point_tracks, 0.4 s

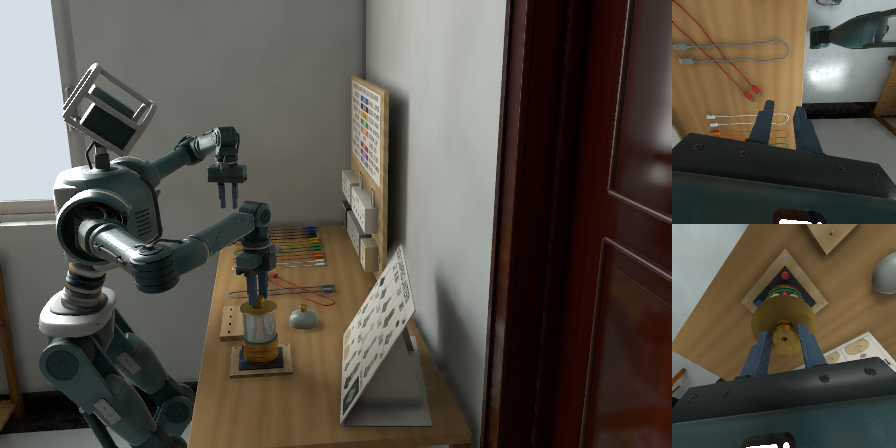R -189 178 1619, 1 96 28, 42 -26 87, 36. L -330 -61 2056, 1 96 29, -99 -3 14, 27. Base. Camera 805, -1 -96 -29
0: (255.1, 249.3, 1.586)
1: (251.2, 300.3, 1.595)
2: (263.1, 292.1, 1.644)
10: (226.0, 165.0, 2.022)
11: (220.9, 203.0, 2.059)
12: (235.5, 203.5, 2.053)
base: (0.000, 0.000, 0.000)

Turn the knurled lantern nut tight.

0: (255.4, 249.5, 1.585)
1: (261.3, 300.3, 1.595)
2: (253.3, 292.3, 1.643)
10: (226.0, 165.0, 2.022)
11: (220.9, 203.0, 2.059)
12: (235.5, 203.4, 2.053)
